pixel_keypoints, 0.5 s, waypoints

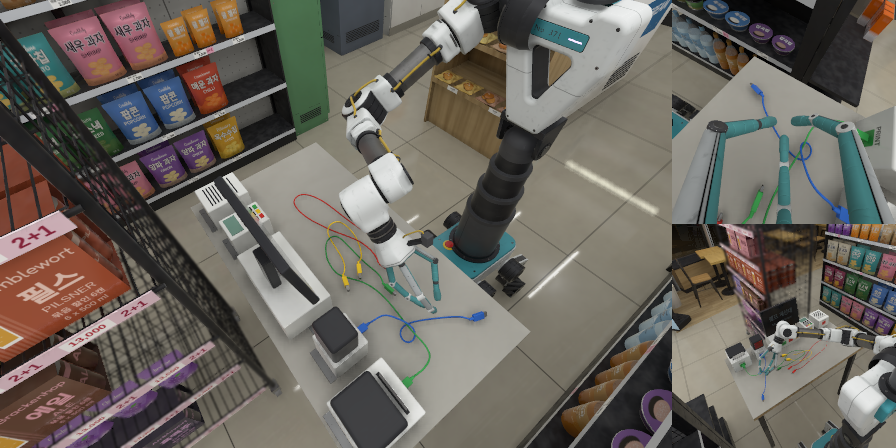R 213 177 744, 56 76 33, -74 63 -23, 25, tips 0 -19 199, 16 9 200, -16 10 199. Base. Camera 801, -6 -60 -80

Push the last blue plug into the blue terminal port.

R586588448610608502610637483i500500500m501500500 B500500500
